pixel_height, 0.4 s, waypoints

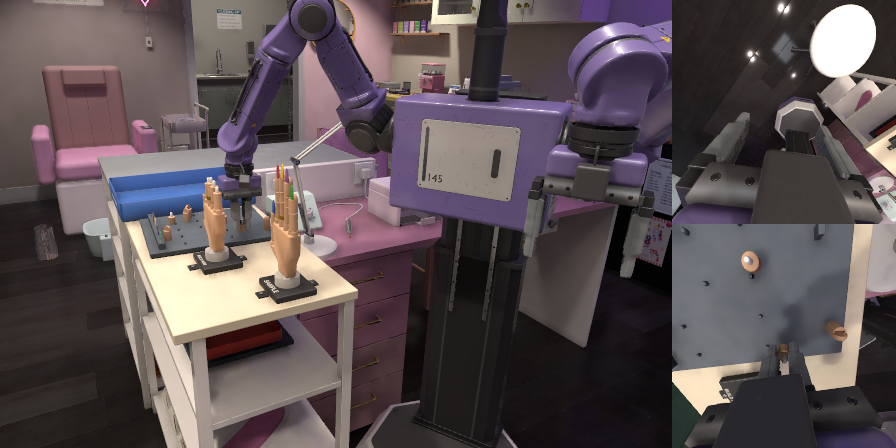R -226 428 1147, 0 100 -1, 88 0 48, 16. L 292 230 537, 0 100 0, -86 0 51, 94. Base. Camera 475, 1 35 94, 100 -2 0

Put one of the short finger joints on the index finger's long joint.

R222172190501500499484 L577253244500500500500 B500500500
